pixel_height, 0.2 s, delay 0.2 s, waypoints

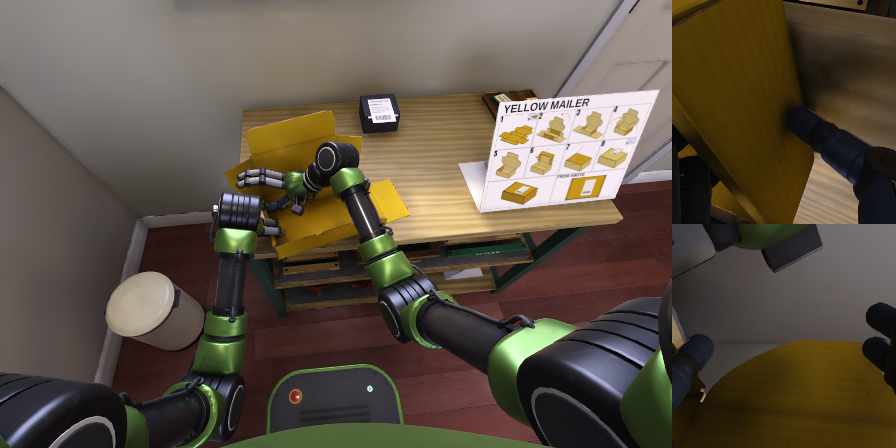R -204 616 453, -98 17 -8, -17 -98 -2, 95, tips 0 -54 146, 12 58 147, -12 58 147. L -180 725 408, 33 87 36, -93 36 -2, 13, tips 0 10 144, 12 -28 146, -12 -13 148. Base. Head -5 59. Camera 759, 0 86 52, 100 0 0

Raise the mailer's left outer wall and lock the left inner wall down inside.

R252195141498500501529t500471491i500500500m500500500 L268232034500500501487t500486493i500508498m500510496 B500500500
